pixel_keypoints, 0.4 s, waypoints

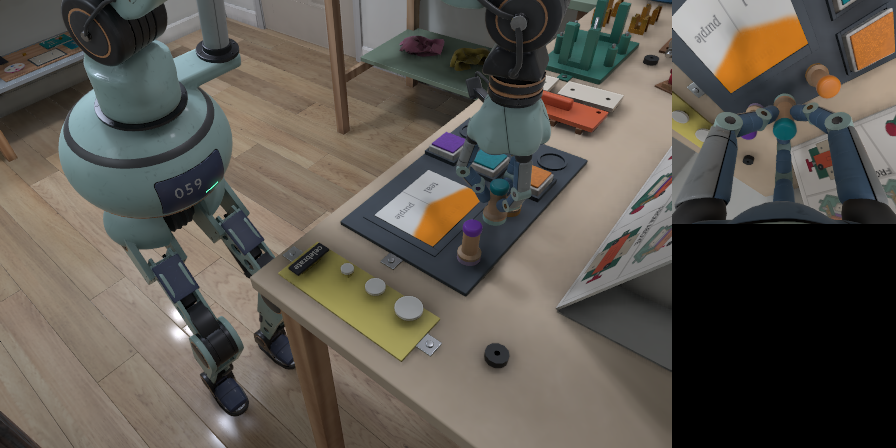R 217 -40 694, 9 72 69, 97 10 -23, 16, tips 0 -15 146, 14 8 146, -14 8 146. Base. Camera 541, -9 -72 -69

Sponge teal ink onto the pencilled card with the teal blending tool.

R663255671647362650660363656t500519490i477487484m524487484
